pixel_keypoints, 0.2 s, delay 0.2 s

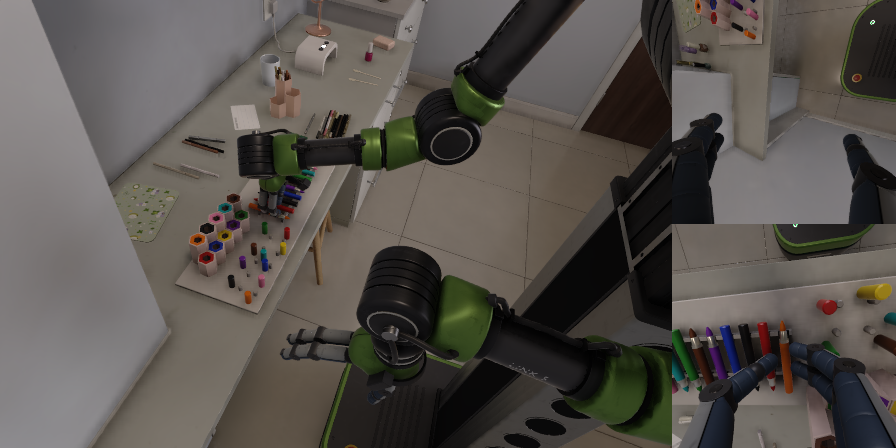R -145 -46 1000, -10 59 80, -33 74 -58, 12, tips 0 -15 146, 12 14 147, -12 14 147. L -1 209 592, -54 44 72, 79 57 24, 126, tips 0 75 145, 12 -74 147, -12 -74 147. Base. Camera 785, 11 -66 -75

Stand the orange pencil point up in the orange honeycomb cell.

R438421503442464504435481500t500500500i500500500m500500500 L551691500 B500500500
